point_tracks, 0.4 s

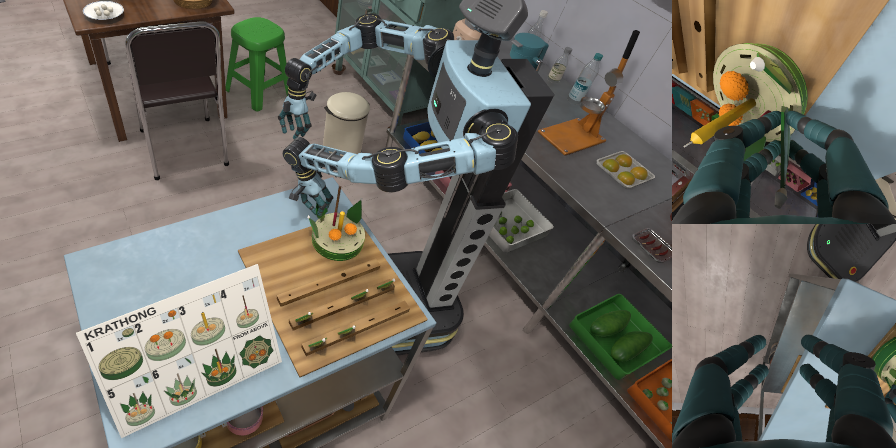R -148 -325 1757, -12 77 62, 73 49 -47, 36, tips 19 -26 131, 19 26 131, -19 26 131, -19 -26 131. L -49 -51 1596, 29 72 64, -77 -23 60, 0, tips 19 8 130, 19 -8 131, -19 -8 131, -19 8 130. Base. Camera 2076, 11 -65 -75
0: (295.3, 98.8, 1.683)
1: (287.4, 127.3, 1.770)
2: (298.4, 133.7, 1.744)
3: (0.019, -0.026, 0.131)
4: (0.019, 0.026, 0.131)
5: (-0.019, 0.026, 0.131)
6: (-0.019, -0.026, 0.131)
10: (307.8, 177.9, 1.520)
11: (317.5, 206.3, 1.602)
12: (322.1, 207.6, 1.590)
13: (0.019, 0.008, 0.130)
14: (0.019, -0.008, 0.131)
15: (-0.019, -0.008, 0.131)
16: (-0.019, 0.008, 0.130)
base: (0.000, 0.000, 0.000)

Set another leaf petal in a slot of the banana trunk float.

0: (295.3, 98.8, 1.682)
1: (287.3, 127.2, 1.770)
2: (298.4, 133.7, 1.744)
5: (-0.019, 0.025, 0.131)
6: (-0.019, -0.025, 0.131)
10: (308.1, 178.4, 1.519)
11: (317.7, 206.8, 1.602)
12: (322.4, 208.1, 1.590)
13: (0.018, -0.006, 0.124)
14: (0.019, 0.014, 0.117)
15: (-0.019, 0.015, 0.117)
16: (-0.019, -0.015, 0.117)
